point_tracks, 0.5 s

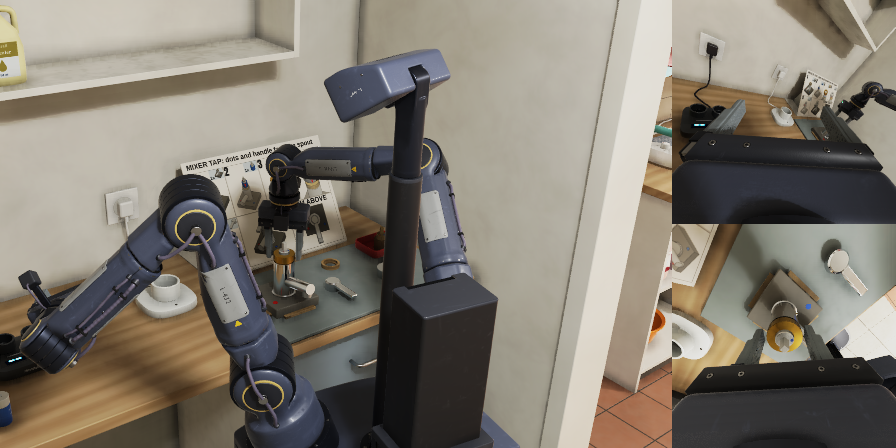R -120 67 1933, -3 91 42, 99 9 -11, 57. L -466 108 1503, -11 -36 93, 92 -38 -4, 110. Base. Camera 1843, 4 -90 -42
0: (283.4, 204.4, 1.883)
1: (266.6, 250.4, 1.938)
2: (299.4, 253.5, 1.929)
10: (62.2, 313.8, 1.392)
11: (108.2, 269.1, 1.500)
12: (42.4, 296.7, 1.506)
base: (0.000, 0.000, 0.000)

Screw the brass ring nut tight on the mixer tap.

0: (283.4, 204.6, 1.882)
1: (272.6, 258.2, 1.904)
2: (293.0, 246.2, 1.962)
10: (62.3, 313.8, 1.391)
11: (108.3, 269.2, 1.500)
12: (42.4, 296.7, 1.505)
